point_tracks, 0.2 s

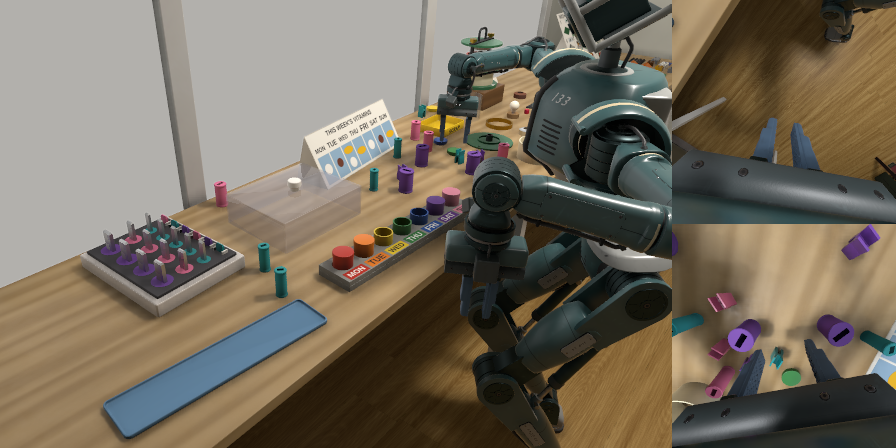R 343 -252 1622, -1 87 50, -98 -11 17, 56. L 213 128 850, -1 87 50, 99 9 -14, 21. Base. Camera 685, 0 -87 -50
0: (457.5, 96.4, 1.562)
1: (466.0, 137.8, 1.615)
2: (439.5, 135.7, 1.629)
10: (486.1, 239.6, 0.790)
11: (488.5, 308.0, 0.847)
12: (460.9, 305.0, 0.852)
base: (0.000, 0.000, 0.000)

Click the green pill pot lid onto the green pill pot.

0: (458.2, 92.9, 1.612)
1: (466.7, 133.0, 1.665)
2: (441.0, 131.2, 1.679)
10: (485.9, 239.5, 0.790)
11: (488.4, 308.0, 0.847)
12: (460.8, 305.0, 0.852)
